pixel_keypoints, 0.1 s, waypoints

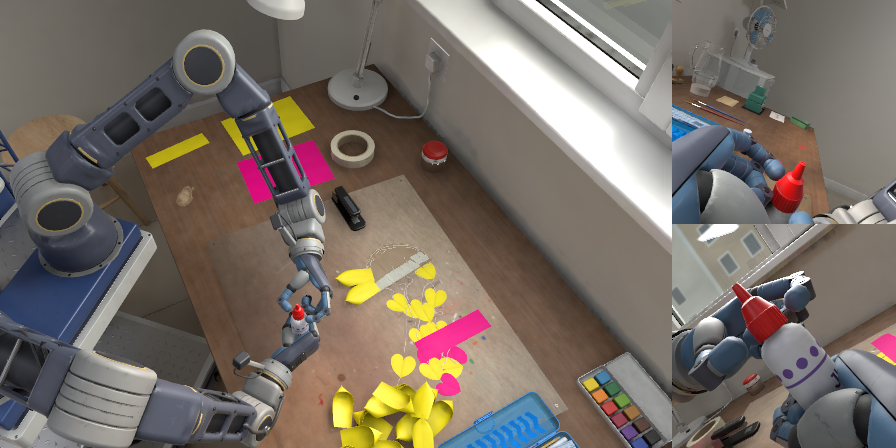R -71 157 1062, -13 -77 63, 99 -16 1, 0, tips 11 46 94, 17 31 64, 5 29 63, -7 24 57. L -69 162 985, -49 82 -31, -85 -36 38, 19, tips 14 -18 90, 14 -62 91, 5 -36 62, -8 -34 55. Camera 1794, 0 -61 -79

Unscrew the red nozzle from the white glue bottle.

R474711500452627498462623500t504517490i499498493m500499494r500501497 L503561489452630501465646500t500500500i500500500m500499500r500500499
